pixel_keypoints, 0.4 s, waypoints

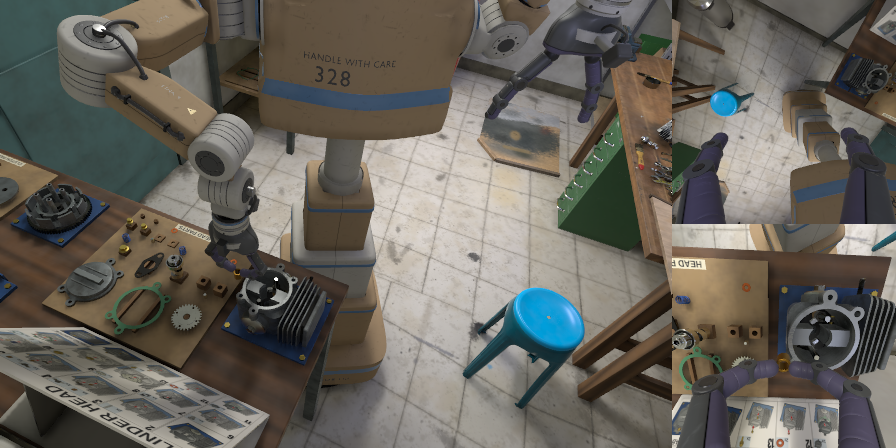R -192 96 791, -11 66 74, 93 34 -17, 10, tips 0 -14 130, 0 13 131. L 306 -167 604, -10 66 74, -99 0 -13, 126, tips 0 75 146, 0 -74 147. Base. Camera 790, 10 -66 -74

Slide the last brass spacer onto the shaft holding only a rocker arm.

R420538477418592478428598480t500508495i500488494 L748212500658330500747336500 B500500500
